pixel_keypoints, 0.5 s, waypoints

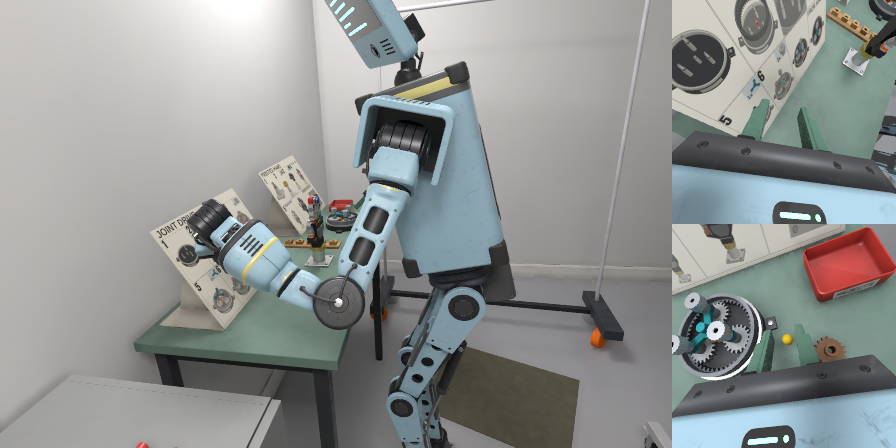R 99 -85 1733, -63 64 44, 30 -32 90, 30. L -267 88 971, -6 45 89, 98 -12 13, 41. Base. Camera 1354, -7 -94 -33

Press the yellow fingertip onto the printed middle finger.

R538458509 L384521500 B500500500
